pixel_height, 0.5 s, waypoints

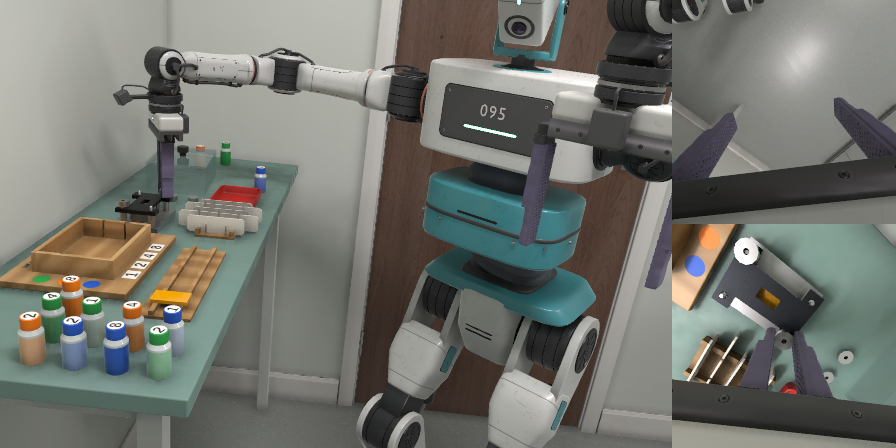R -325 394 1209, 0 100 0, -43 0 90, 23. L 297 228 603, 0 100 0, 74 0 -67, 128. Base. Camera 457, 3 34 94, 100 -9 0

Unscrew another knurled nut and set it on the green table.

R165188063499369499477 L587252229 B500500500
